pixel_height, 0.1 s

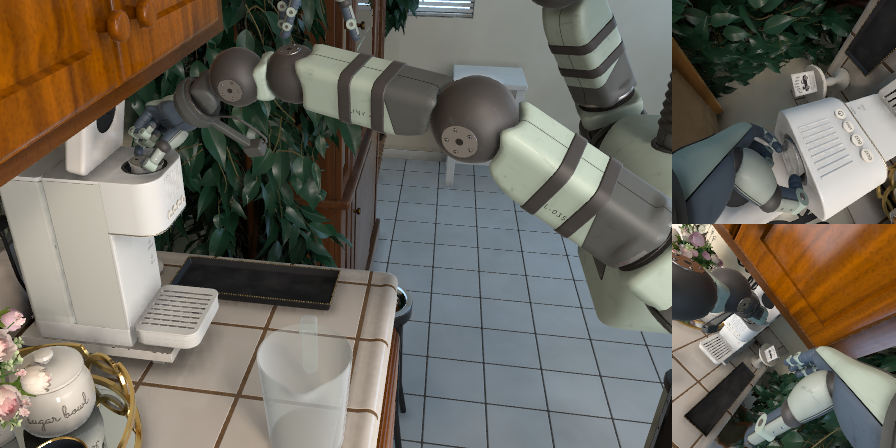R -22 204 907, 0 100 0, -99 0 16, 81, tips 13 -10 103, 18 89 104, 3 90 105, -11 90 102. L -269 355 801, -66 68 -32, 43 -1 -90, 23, tips 14 -16 92, 13 -64 92, 5 -38 53, -8 -36 48. Camera 678, 0 49 87, 100 0 0

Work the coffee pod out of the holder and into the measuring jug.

R320031475500500500500 L140154332500500501485t502480492i503517492m500500501r500500500
